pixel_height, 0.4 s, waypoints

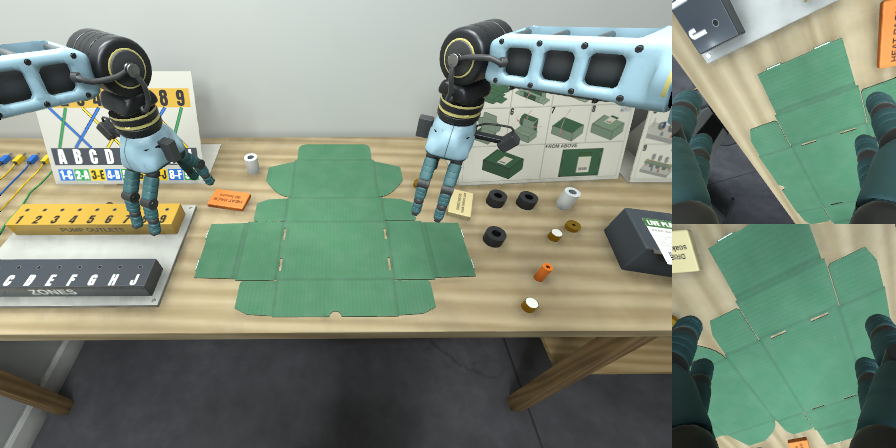R 176 386 428, 0 100 -3, -40 -3 -91, 112, tips 19 -66 131, 19 66 131, -19 66 131, -19 -66 131. L -274 388 401, 0 100 -3, 40 3 92, 112, tips 19 66 131, 19 -66 131, -19 -66 131, -19 66 131. Base. Head 0 48. Camera 561, 0 75 66, 100 0 0

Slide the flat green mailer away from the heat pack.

R445217081499456501500i500500500m500500500r500500500 L214218083500456501500 B500500500 E500499
